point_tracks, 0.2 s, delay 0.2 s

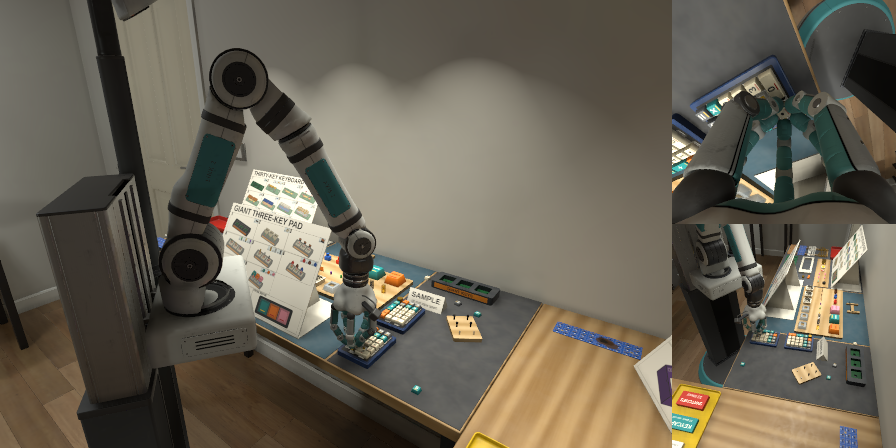R 42 276 975, -2 95 30, -86 -17 48, 14, tips 0 -15 147, 14 -4 146, 9 13 146, -9 12 146, -14 -5 146. Base. Camera 644, -2 -94 -34
0: (354.0, 292.9, 0.939)
1: (358.6, 340.1, 0.967)
2: (346.1, 335.8, 0.983)
3: (0.000, -0.015, 0.147)
4: (0.014, -0.004, 0.146)
5: (0.009, 0.013, 0.146)
6: (-0.009, 0.012, 0.146)
7: (-0.014, -0.005, 0.146)
base: (0.000, 0.000, 0.000)

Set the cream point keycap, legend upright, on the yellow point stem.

0: (353.8, 296.6, 0.942)
1: (357.6, 343.8, 0.969)
2: (346.5, 339.0, 0.987)
3: (0.000, -0.014, 0.146)
5: (0.009, 0.012, 0.146)
7: (-0.015, -0.005, 0.145)
